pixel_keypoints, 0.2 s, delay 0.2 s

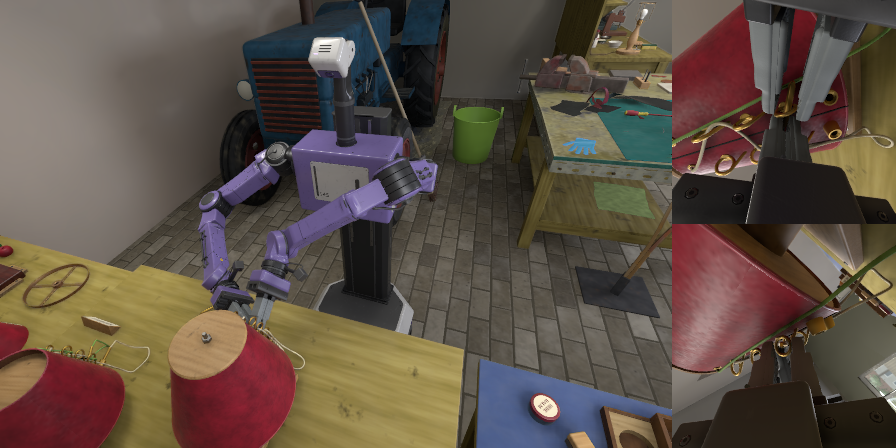R -218 240 814, 59 37 -72, 64 34 69, 17. L -187 240 788, -22 89 -40, 62 45 65, 5. Base. Camera 787, -8 -79 -61

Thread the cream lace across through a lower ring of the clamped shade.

R393606500407644508414645493 L436577501424650498418647504 B500500500
